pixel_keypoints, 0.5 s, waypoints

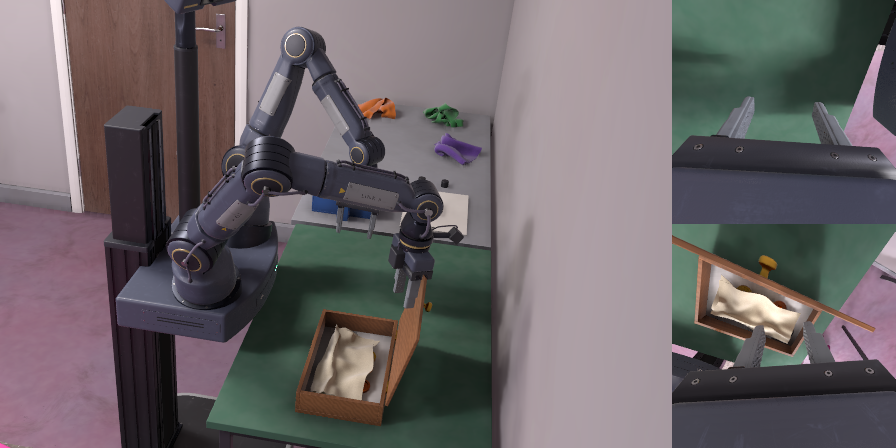R 143 148 1668, -13 86 49, 32 50 -80, 46. L 48 16 2060, -13 86 49, -98 -19 9, 70. Base. Camera 1968, 7 -87 -48

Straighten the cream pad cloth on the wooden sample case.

R607516509594576510596601508 L524447499500503500534513500 B500500500
